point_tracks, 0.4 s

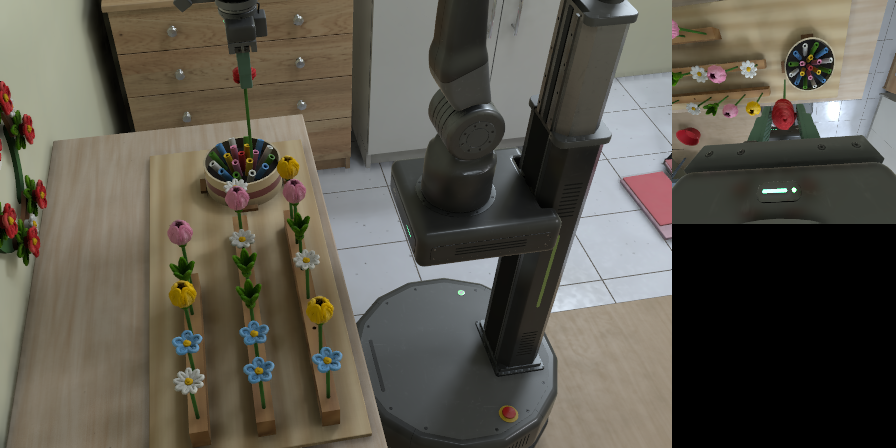R -160 -263 1294, 2 73 68, -17 -67 72, 35. Base. Camera 1030, 0 -72 -69
0: (236.7, 10.4, 1.212)
1: (245.3, 81.9, 1.274)
2: (242.7, 65.8, 1.314)
base: (0.000, 0.000, 0.000)

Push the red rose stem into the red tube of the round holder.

0: (225.2, 7.1, 1.282)
1: (234.0, 74.5, 1.346)
2: (231.9, 59.8, 1.383)
